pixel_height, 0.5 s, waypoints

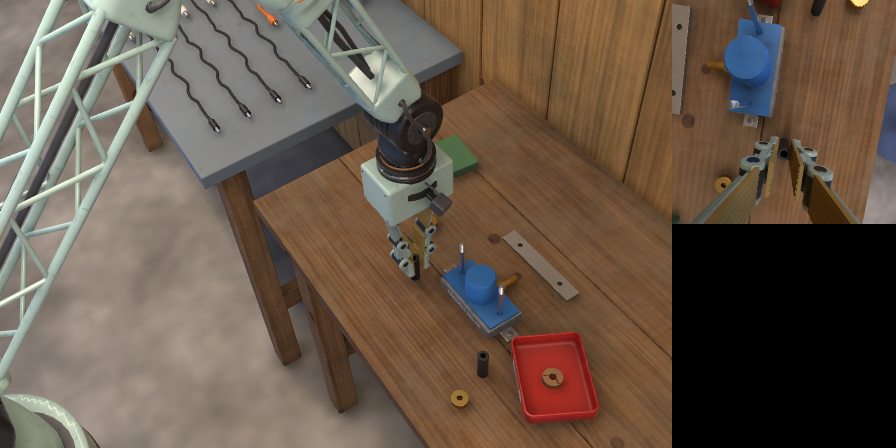R 2 1088 825, 0 100 0, -86 0 -52, 17. Camera 1140, -9 76 64, 99 12 0

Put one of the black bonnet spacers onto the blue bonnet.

R422227140500500500492
